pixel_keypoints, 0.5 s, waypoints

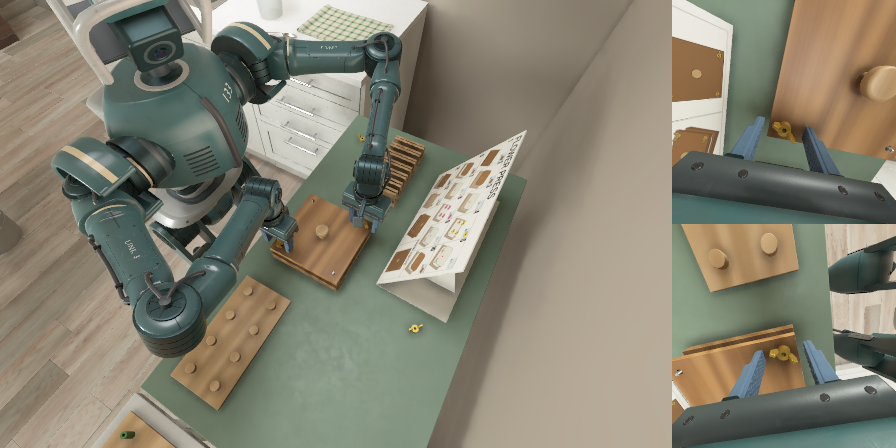R -145 46 873, 1 52 85, -87 -42 27, 54. L 74 -4 902, 1 52 85, -86 -43 27, 54. Base. Camera 1680, -1 -52 -85

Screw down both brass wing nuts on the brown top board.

R434487499455515523430536477 L530456500516507478538487522 B499500500
